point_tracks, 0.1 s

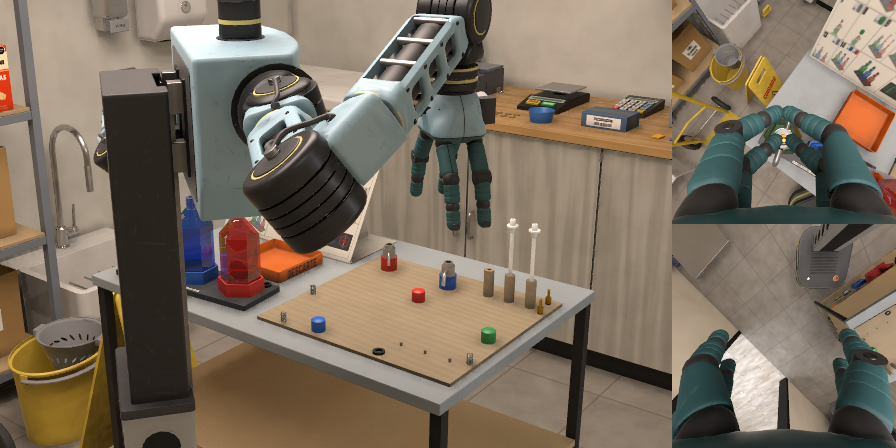R 135 -28 1144, 1 94 33, -25 -32 92, 112, tips 19 -66 131, 19 66 131, -19 66 131, -19 -66 131. L -424 -157 2145, 7 58 81, 100 1 -9, 0, tips 18 5 130, 19 -8 130, -19 -9 132, -19 9 132. Base. Camera 839, -1 -94 -33
0: (450.5, 100.6, 1.105)
1: (468.2, 216.5, 1.084)
2: (429.1, 183.9, 1.205)
3: (0.019, -0.066, 0.131)
4: (0.019, 0.066, 0.131)
5: (-0.019, 0.066, 0.131)
6: (-0.019, -0.066, 0.131)
10: (133.3, 117.2, 2.048)
11: (150.4, 153.1, 2.144)
12: (141.7, 153.2, 2.146)
13: (0.018, 0.005, 0.130)
14: (0.019, -0.008, 0.130)
15: (-0.019, -0.009, 0.132)
16: (-0.019, 0.009, 0.132)
base: (0.000, 0.000, 0.000)

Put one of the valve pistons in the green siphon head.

0: (450.6, 100.7, 1.104)
1: (468.2, 216.7, 1.084)
2: (429.1, 184.0, 1.204)
10: (133.0, 118.8, 2.049)
11: (150.1, 154.6, 2.145)
12: (141.4, 154.6, 2.147)
13: (0.018, 0.003, 0.129)
14: (0.019, -0.005, 0.128)
15: (-0.019, -0.002, 0.129)
16: (-0.019, 0.003, 0.129)
